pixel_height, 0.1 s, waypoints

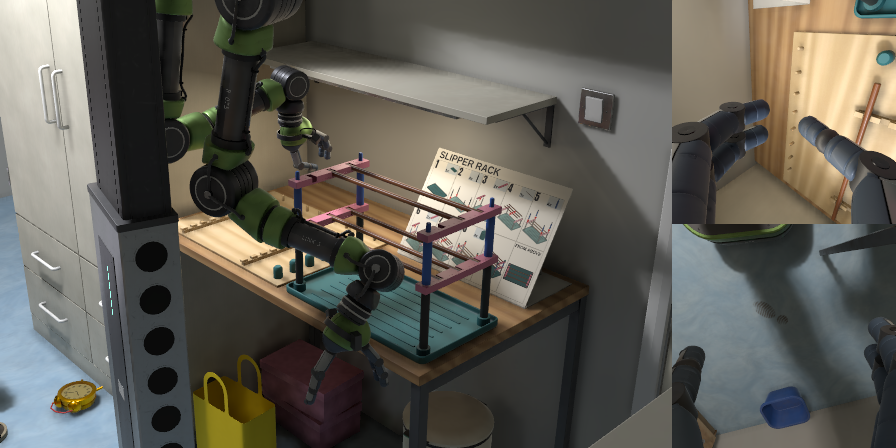R 18 928 1406, 0 100 0, 89 0 45, 126, tips 0 -75 146, 12 74 147, -12 74 147. L -46 737 2148, 48 76 44, -59 65 -48, 23, tips 0 21 146, 12 -20 147, -12 -20 147. Base. Camera 1007, 0 39 92, 100 0 0

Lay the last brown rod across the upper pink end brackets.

R346385079501500500500i500500500m500500500 L302176202489499514499t500500500i500500500m500500500 B500500500
